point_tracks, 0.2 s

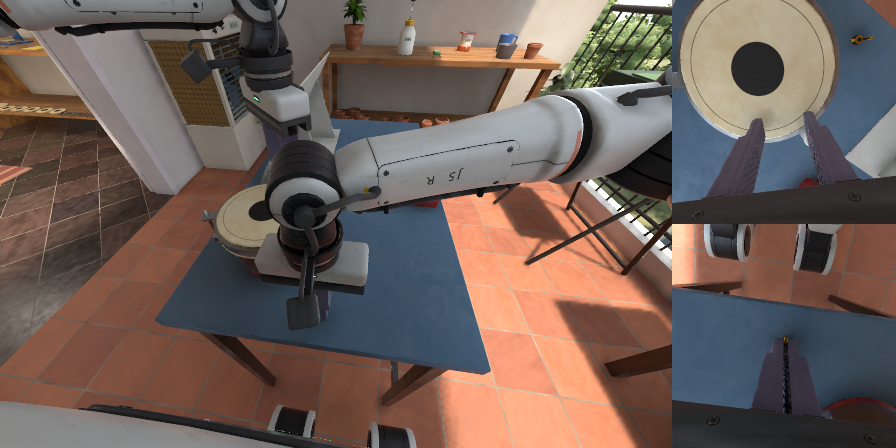R -27 147 380, 0 70 72, -99 -10 10, 3. L -91 -79 430, 0 69 72, -60 -58 55, 45. Base. Head 8 46. Camera 405, 0 -69 -72
0: (314.4, 271.2, 0.294)
1: (325.6, 310.3, 0.379)
2: (312.2, 308.5, 0.382)
10: (275.7, 117.0, 0.343)
11: (279.8, 173.9, 0.448)
12: (296.1, 190.0, 0.412)
base: (0.000, 0.000, 0.000)
head: (0.140, 0.803)

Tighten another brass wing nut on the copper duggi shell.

0: (314.4, 271.0, 0.294)
1: (324.7, 310.0, 0.380)
2: (313.1, 308.4, 0.381)
10: (270.5, 111.3, 0.360)
11: (275.4, 167.6, 0.464)
12: (290.7, 182.6, 0.428)
